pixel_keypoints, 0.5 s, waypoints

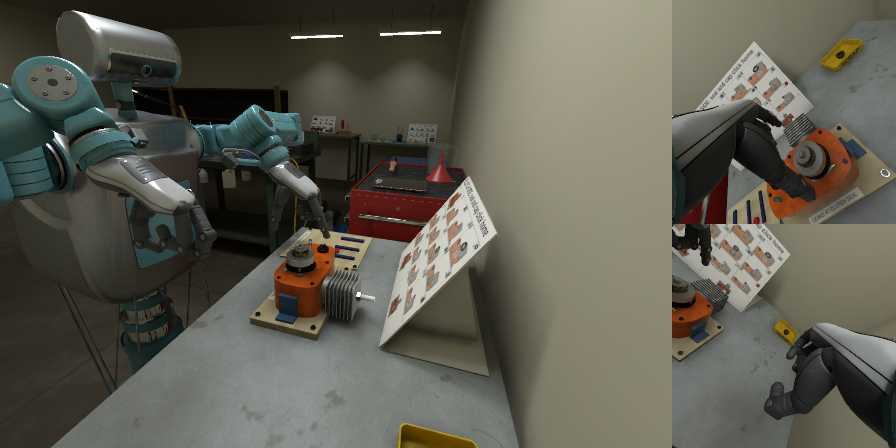R -214 46 402, -3 93 37, 95 13 -27, 27, tips 16 18 106, 16 76 108, 6 43 74. L -75 11 622, -3 93 37, -95 -14 27, 71, tips 15 12 123, 16 -106 124, 6 -43 77. Base. Camera 430, 3 -93 -37

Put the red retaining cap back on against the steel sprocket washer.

R324417500328545499354554502t500500501i500500500m500500499 L471416569459494558486499572t500481496i500523491m500500498 B500500500
